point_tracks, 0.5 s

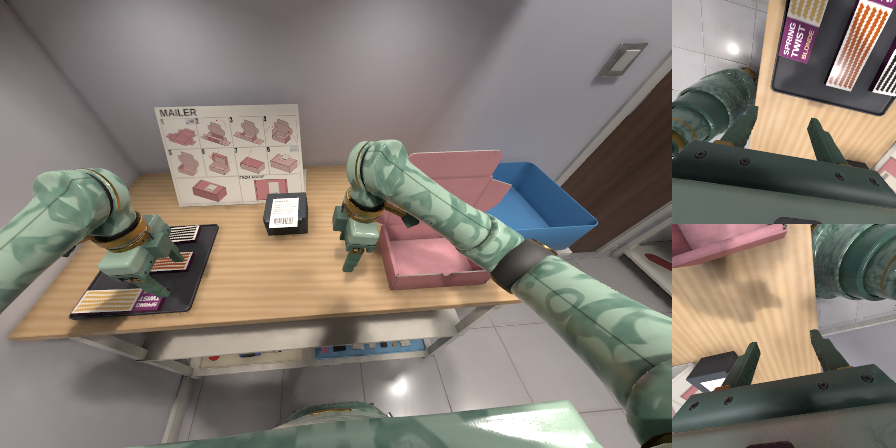R 23 56 486, -19 66 73, 6 74 -66, 70. L -343 103 469, 0 66 75, -8 -74 66, 70. Base. Head -5 49. Camera 543, 0 -66 -75
0: (360.8, 209.8, 0.399)
1: (343.8, 233.1, 0.516)
2: (347.8, 268.1, 0.456)
10: (128.7, 236.8, 0.380)
11: (176.6, 254.6, 0.499)
12: (158.9, 293.7, 0.439)
base: (0.000, 0.000, 0.000)
head: (-0.081, 0.851)

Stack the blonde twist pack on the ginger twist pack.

0: (360.9, 209.8, 0.399)
1: (343.9, 233.1, 0.516)
2: (347.9, 268.1, 0.456)
10: (128.9, 236.8, 0.380)
11: (176.8, 254.6, 0.499)
12: (159.1, 293.7, 0.440)
base: (0.001, 0.092, -0.002)
